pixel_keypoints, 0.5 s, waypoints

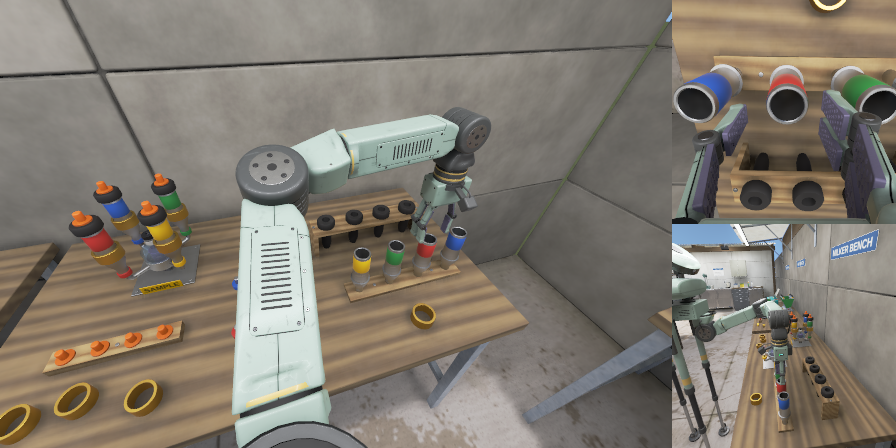R 238 13 637, 1 76 64, -96 20 -22, 66. Base. Head -17 40. Camera 599, 0 -77 -64

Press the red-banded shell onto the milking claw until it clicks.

R596496600599542588571552590 B500500500
